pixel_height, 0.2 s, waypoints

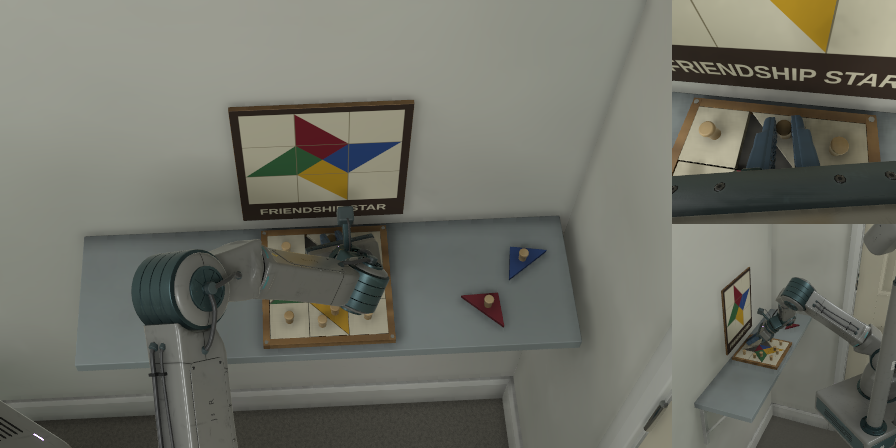R -4 1606 919, -19 66 73, 97 0 25, 14. Camera 1641, 0 86 51, 100 0 0

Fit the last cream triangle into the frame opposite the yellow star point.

R331239035500500500515
